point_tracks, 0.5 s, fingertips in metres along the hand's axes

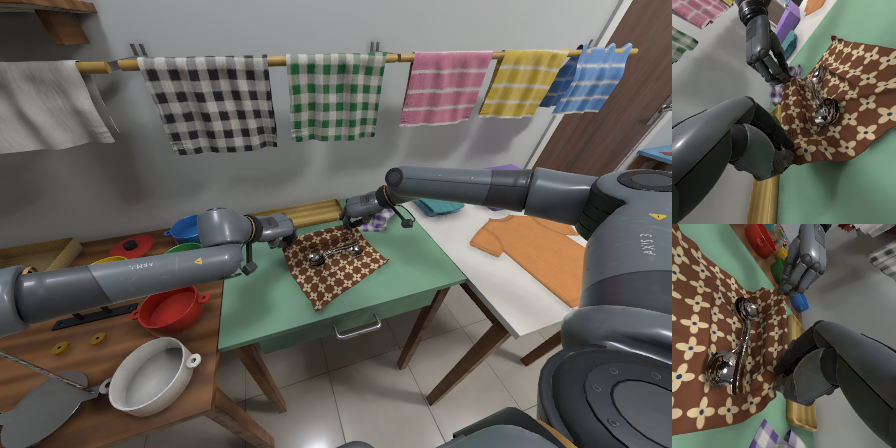R 50 3 714, -19 49 85, -98 -8 -17, 0, tips 17 41 121, 24 57 124, 6 54 123, -14 43 56. L -145 54 644, -6 45 89, -79 52 -32, 0, tips 17 -43 121, 24 -57 124, 6 -53 122, -14 -43 57. Base. Head -17 40. Camera 1318, 0 -77 -64
0: (362.0, 202.6, 0.612)
1: (354.1, 224.3, 0.716)
2: (347.9, 223.8, 0.713)
3 thumb: (0.017, 0.041, 0.121)
4 index: (0.024, 0.057, 0.124)
5 middle: (0.006, 0.054, 0.123)
6 ring: (-0.014, 0.043, 0.056)
10: (276.6, 223.0, 0.537)
11: (280.7, 244.0, 0.641)
12: (286.8, 240.1, 0.647)
13 thumb: (0.017, -0.043, 0.121)
14 index: (0.024, -0.057, 0.124)
15 middle: (0.006, -0.053, 0.122)
16 ring: (-0.014, -0.043, 0.057)
base: (0.000, 0.000, 0.000)
head: (-0.302, 0.699)

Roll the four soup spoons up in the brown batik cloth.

0: (362.0, 202.5, 0.612)
1: (354.1, 224.3, 0.716)
2: (347.9, 223.8, 0.713)
3 thumb: (0.019, 0.061, 0.112)
4 index: (0.023, 0.045, 0.119)
5 middle: (0.006, 0.044, 0.118)
6 ring: (-0.013, 0.043, 0.056)
10: (276.6, 223.0, 0.537)
11: (280.7, 244.0, 0.641)
12: (286.8, 240.1, 0.648)
13 thumb: (0.020, -0.061, 0.113)
14 index: (0.023, -0.045, 0.120)
15 middle: (0.006, -0.046, 0.119)
16 ring: (-0.013, -0.043, 0.057)
